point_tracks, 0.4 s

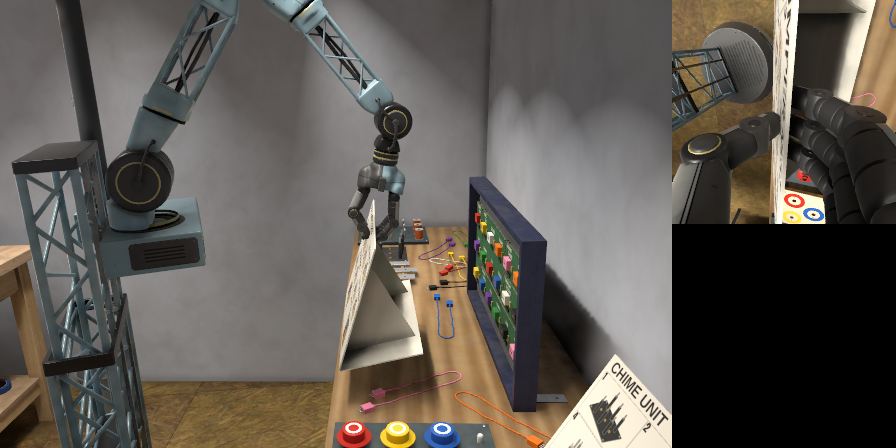R 88 21 1331, -16 94 30, 99 17 -1, 0, tips 0 -13 175, 30 7 177, 0 7 177, -30 7 176. Base. Camera 753, -5 -96 -28
0: (379.4, 184.6, 1.296)
1: (366.6, 230.6, 1.331)
2: (374.6, 232.0, 1.331)
3: (0.000, -0.013, 0.175)
4: (0.030, 0.007, 0.177)
5: (0.000, 0.007, 0.177)
6: (-0.030, 0.007, 0.176)
base: (0.000, 0.000, 0.000)

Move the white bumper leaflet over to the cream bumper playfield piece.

0: (380.1, 192.9, 1.208)
1: (366.2, 242.0, 1.243)
2: (374.7, 243.5, 1.243)
3: (0.000, 0.010, 0.162)
4: (0.030, -0.005, 0.171)
5: (0.000, -0.005, 0.171)
6: (-0.030, -0.005, 0.171)
